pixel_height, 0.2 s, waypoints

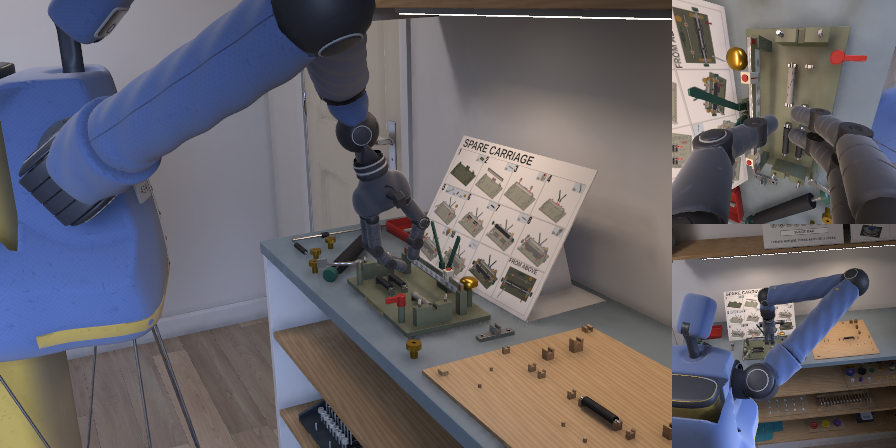R 106 487 1332, 30 94 13, -88 33 -33, 13, tips 0 -19 177, 15 17 178, -15 17 179. Base. Camera 597, -1 30 95, 100 5 0

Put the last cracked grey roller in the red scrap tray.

R415272084500500499501t500499500i500499500m500499500 B500501500
